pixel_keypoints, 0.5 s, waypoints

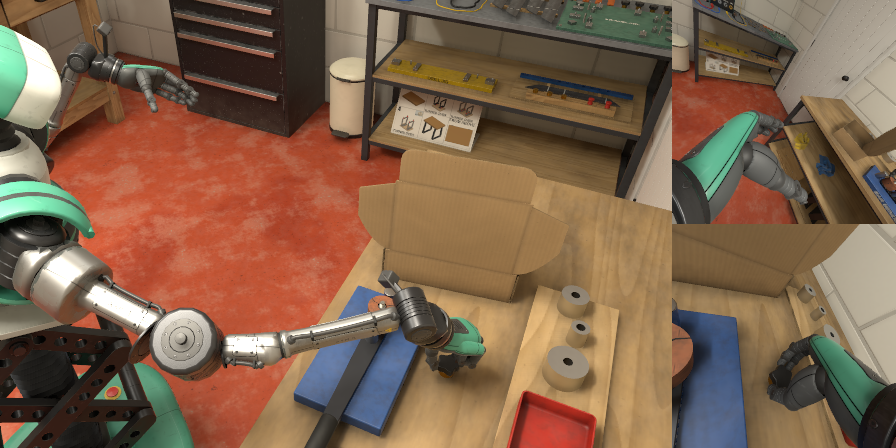R 197 244 1037, -2 77 64, 89 -28 36, 32, tips 21 24 124, 23 70 125, 5 71 125, -10 43 56, -22 41 51. L -374 -284 1359, 67 73 -15, -59 40 -70, 96, tips 15 12 123, 21 -106 124, 4 -106 125, -13 -107 122, -28 -104 102. Base. Camera 891, 1 -76 -65

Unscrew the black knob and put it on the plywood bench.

R619644508595720506622701509t500494500i500506500m500506500r500500500l500500500 L307263500 B500500500
